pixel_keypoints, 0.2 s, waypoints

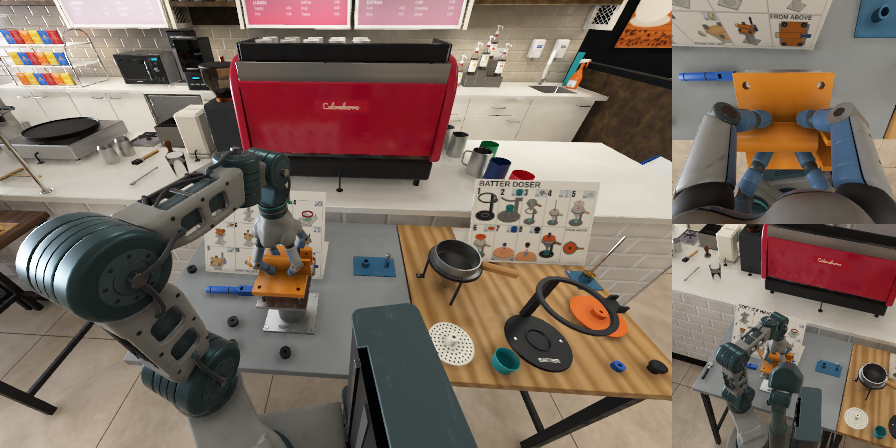R -133 97 659, 0 78 63, 66 47 -58, 52, tips 0 -35 156, 35 0 156, 0 35 156, -35 0 156. Base. Head -98 39. Camera 723, 0 -77 -64

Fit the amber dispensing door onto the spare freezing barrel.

R441507511442551504454569519t500524489i463500480m500462479r539500478 B500500500
